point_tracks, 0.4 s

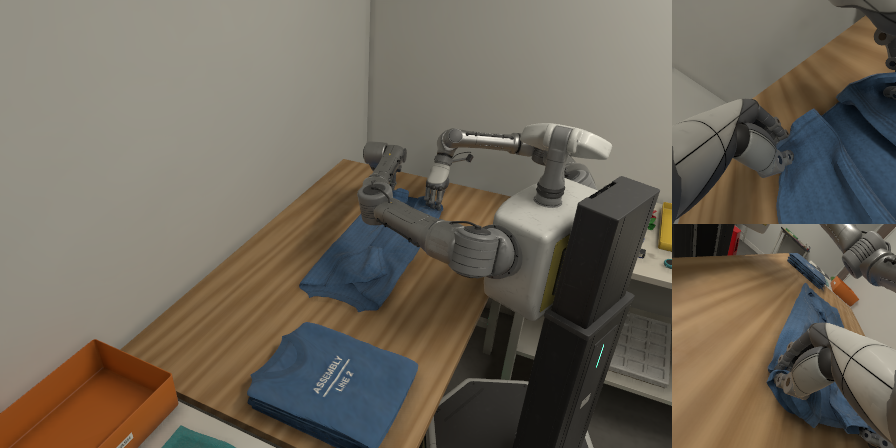R 368 -68 2066, -1 86 50, -47 44 -77, 0, tips 18 46 132, 24 61 135, 7 61 134, -11 58 131. L 193 -111 2135, -1 87 50, -41 45 -79, 3, tips 18 -45 132, 24 -64 135, 7 -64 135, -11 -60 132. Base. Camera 1073, -1 -84 -54
0: (439.9, 174.1, 2.006)
1: (437.4, 203.0, 2.074)
2: (435.5, 205.3, 2.059)
3: (0.018, 0.046, 0.132)
4: (0.024, 0.061, 0.135)
5: (0.007, 0.061, 0.134)
6: (-0.011, 0.058, 0.131)
10: (388.2, 163.8, 2.076)
11: (385.4, 194.5, 2.126)
12: (387.5, 192.0, 2.144)
13: (0.018, -0.045, 0.132)
14: (0.024, -0.064, 0.135)
15: (0.007, -0.064, 0.135)
16: (-0.011, -0.060, 0.132)
base: (0.000, 0.000, 0.000)

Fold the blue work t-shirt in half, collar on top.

0: (439.5, 169.4, 1.983)
1: (437.4, 198.2, 2.053)
2: (435.5, 200.7, 2.038)
3: (0.019, 0.061, 0.126)
4: (0.023, 0.051, 0.131)
5: (0.006, 0.058, 0.132)
10: (387.3, 158.9, 2.054)
11: (384.8, 189.6, 2.108)
12: (386.6, 187.3, 2.124)
13: (0.019, -0.058, 0.127)
14: (0.023, -0.052, 0.131)
15: (0.006, -0.058, 0.133)
16: (-0.011, -0.059, 0.132)
